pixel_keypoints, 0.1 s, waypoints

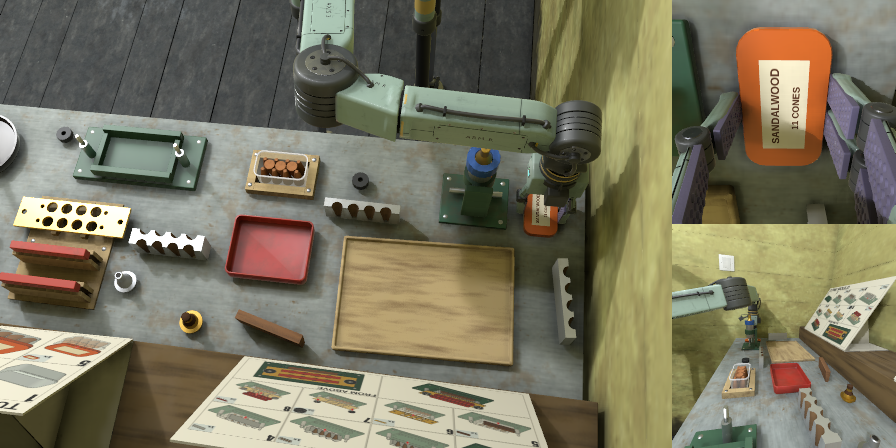R 353 -30 1195, 8 39 92, 99 9 -13, 56. Camera 1130, -8 -39 -92

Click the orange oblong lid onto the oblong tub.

R720417486686464486725468487
